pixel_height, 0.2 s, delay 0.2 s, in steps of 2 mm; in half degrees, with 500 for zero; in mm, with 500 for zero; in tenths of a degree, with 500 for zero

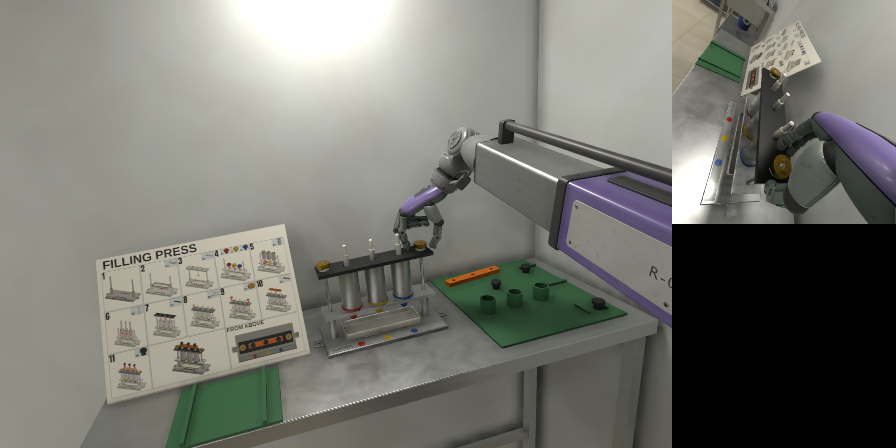R 146 310 782, 0 100 0, -96 0 27, 42, tips 15 19 122, 24 76 123, 6 76 123, -9 31 78, -18 32 70. Base. Camera 1366, -4 29 96, 99 14 0

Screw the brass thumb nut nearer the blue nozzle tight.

R418242528500500500488t500507500i500493500m500494500r500499499l500500501 B500500500
